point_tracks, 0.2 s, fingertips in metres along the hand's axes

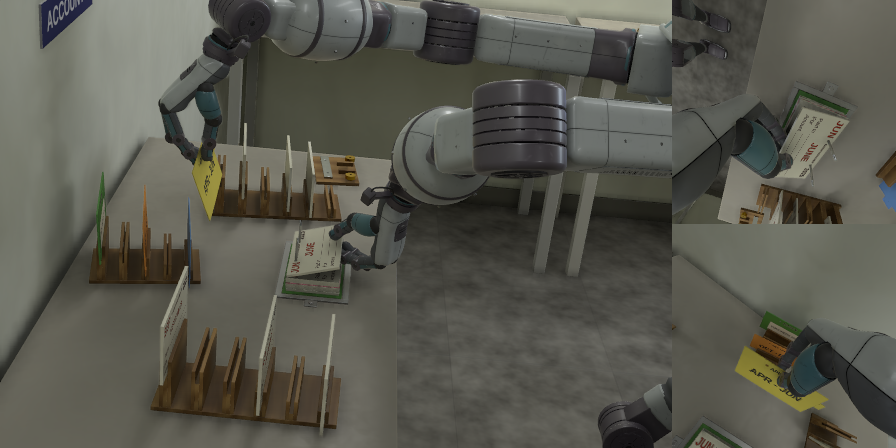R -234 -123 1827, 17 90 41, -98 18 1, 0, tips 20 50 152, 30 66 155, 3 64 153. L 9 34 1921, -71 5 71, -35 -90 -28, 11, tips 21 -42 152, 28 -73 154, 6 -73 154. Base. Camera 907, 8 -90 -42
0: (183.2, 85.7, 1.778)
1: (205.0, 150.8, 1.827)
2: (193.6, 152.9, 1.827)
3 thumb: (0.020, 0.050, 0.152)
4 index: (0.030, 0.066, 0.155)
5 middle: (0.003, 0.064, 0.153)
10: (389.2, 239.2, 1.836)
11: (337.0, 234.3, 1.916)
12: (343.0, 249.6, 1.925)
13 thumb: (0.021, -0.042, 0.152)
14 index: (0.028, -0.073, 0.154)
15 middle: (0.006, -0.073, 0.154)
base: (0.000, 0.000, 0.000)

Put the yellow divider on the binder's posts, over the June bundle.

0: (205.6, 90.6, 1.789)
1: (239.1, 150.9, 1.834)
2: (228.5, 154.9, 1.837)
3 thumb: (0.021, 0.083, 0.136)
4 index: (0.029, 0.045, 0.145)
5 middle: (0.007, 0.050, 0.145)
10: (397.0, 243.3, 1.838)
11: (343.6, 235.9, 1.917)
12: (352.1, 257.1, 1.929)
13 thumb: (0.021, -0.036, 0.152)
14 index: (0.029, -0.080, 0.154)
15 middle: (0.006, -0.080, 0.154)
